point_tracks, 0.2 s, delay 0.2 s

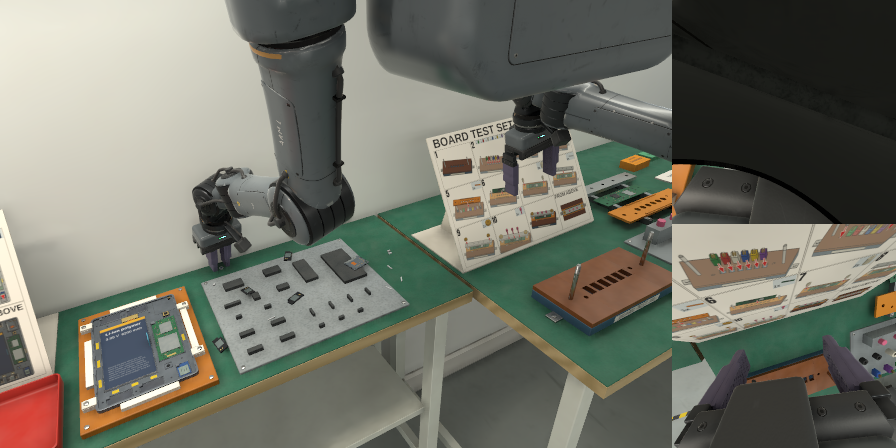R 416 -97 959, 23 79 57, 87 -43 24, 94. L -272 88 1045, -14 70 70, 79 -34 51, 20. Base. Camera 587, -6 -87 -49
0: (530.6, 126.2, 0.891)
1: (509.0, 188.4, 0.945)
2: (550.2, 166.9, 0.972)
10: (216.0, 224.6, 0.962)
11: (226.1, 257.6, 1.055)
12: (210.1, 264.1, 1.035)
base: (0.000, 0.000, 0.000)

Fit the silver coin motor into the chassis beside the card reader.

0: (530.8, 126.1, 0.891)
1: (509.1, 188.4, 0.945)
2: (550.4, 166.8, 0.972)
10: (216.0, 224.7, 0.962)
11: (224.2, 258.3, 1.053)
12: (212.1, 263.3, 1.038)
